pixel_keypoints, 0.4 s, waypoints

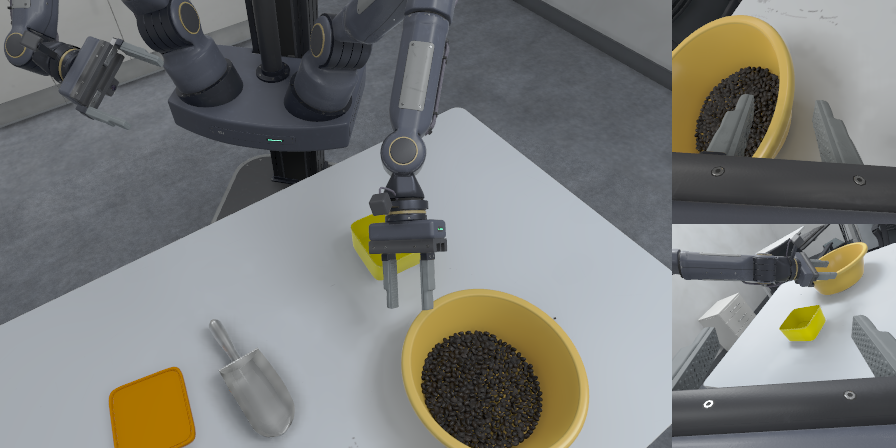R -330 -221 808, 91 37 -21, -40 91 -14, 110. L 112 117 738, 4 100 -5, -80 6 60, 48. Camera 778, -1 -61 -79

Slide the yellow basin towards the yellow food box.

R246269501320251501285352501 L569553496
